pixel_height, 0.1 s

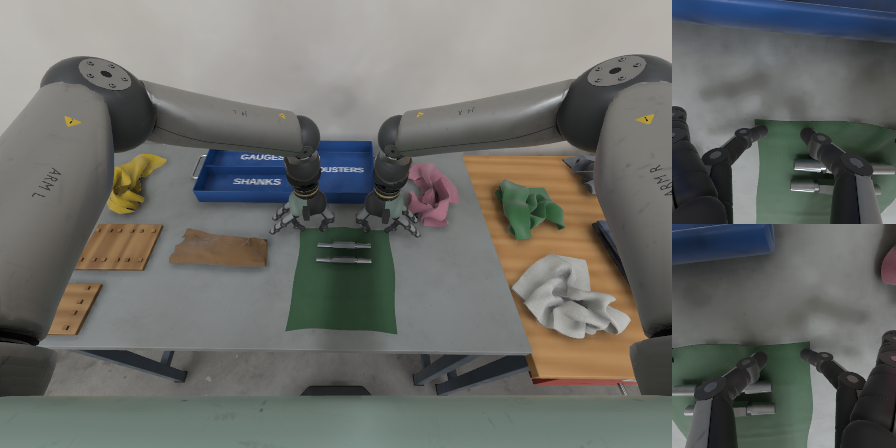R 114 642 441, -2 100 0, 100 2 -3, 37, tips 0 -28 145, 23 103 129, 0 27 147, -23 102 129. L -66 644 448, 2 100 -1, 100 -2 -2, 37, tips 0 28 145, 23 -102 129, 0 -27 147, -23 -103 129. Base. Head 0 54. Camera 665, 0 82 58, 100 0 0

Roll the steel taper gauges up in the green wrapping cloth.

R377228021500500500501t500501500i500500500m500500500r500501500 L311226020500500500501t500499500i500500500m500501500r500500500 B500500500 E499500
